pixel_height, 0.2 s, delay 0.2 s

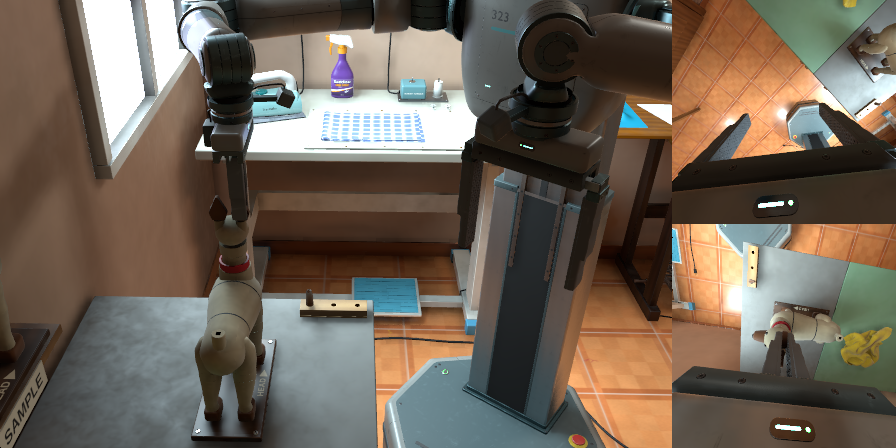R -162 583 992, 0 100 0, -2 0 -100, 9. L 217 463 679, 0 100 0, -77 0 64, 128. Base. Camera 920, 0 52 85, 100 0 0

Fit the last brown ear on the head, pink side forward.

R239205344500500500512 L517254458500500500500 B500500500
